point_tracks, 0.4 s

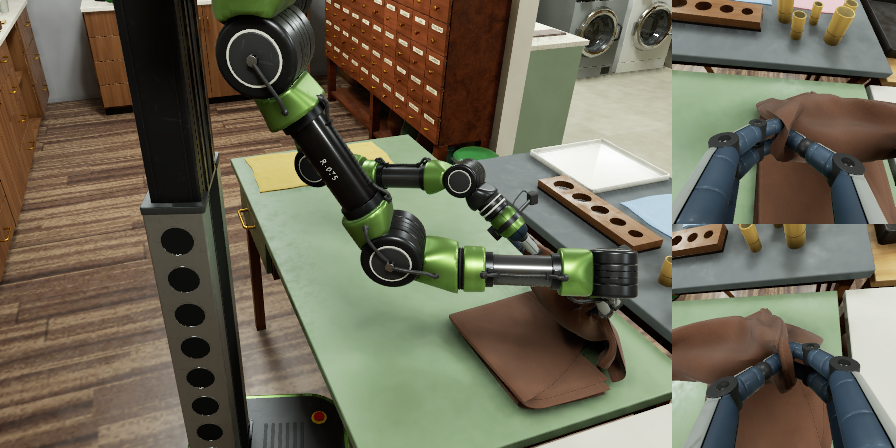R 507 152 1107, 47 51 72, 44 57 -69, 0, tips 0 -6 143, 12 9 146, -12 8 145. L 434 61 1256, 65 56 52, 27 47 -84, 0, tips 0 7 142, 12 -8 145, -12 -9 145. Base. Camera 1687, 0 -85 -52
0: (587.1, 273.6, 1.021)
1: (592.4, 298.1, 1.114)
2: (600.2, 305.0, 1.100)
3: (0.000, -0.006, 0.143)
4: (0.012, 0.009, 0.146)
5: (-0.012, 0.008, 0.145)
10: (505.4, 220.2, 1.194)
11: (534.8, 253.2, 1.248)
12: (529.7, 248.6, 1.265)
13: (0.000, 0.007, 0.142)
14: (0.012, -0.008, 0.145)
15: (-0.012, -0.009, 0.145)
base: (0.000, 0.000, 0.000)

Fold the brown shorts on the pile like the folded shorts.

0: (571.8, 285.7, 1.025)
1: (576.6, 310.8, 1.118)
2: (584.2, 317.8, 1.104)
3: (0.000, -0.001, 0.141)
4: (0.012, 0.003, 0.143)
5: (-0.012, 0.003, 0.143)
10: (491.7, 231.4, 1.198)
11: (520.7, 264.5, 1.252)
12: (515.8, 259.8, 1.269)
13: (0.000, -0.007, 0.135)
14: (0.012, 0.004, 0.139)
15: (-0.012, 0.003, 0.140)
